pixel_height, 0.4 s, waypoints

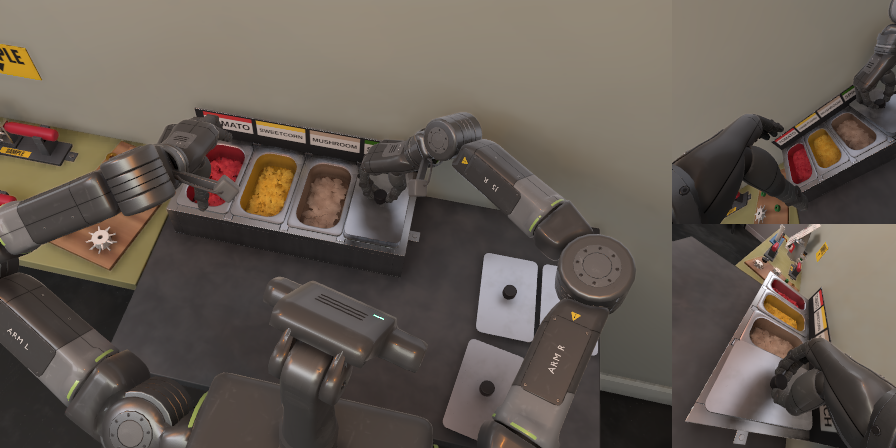R 88 949 688, 0 100 0, -91 0 41, 16, tips 15 29 124, 24 61 126, 6 59 125, -10 43 56, -22 42 51. L -186 765 601, 6 97 25, -22 26 -94, 96, tips 15 12 123, 21 -106 124, 4 -106 125, -13 -107 122, -28 -104 102. Base. Camera 1077, 0 84 55, 100 -1 0

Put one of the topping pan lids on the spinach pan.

R379196113500501500486t503520494i498488496m500492496r500499500l501499501 L213168313500500500500 B500500500
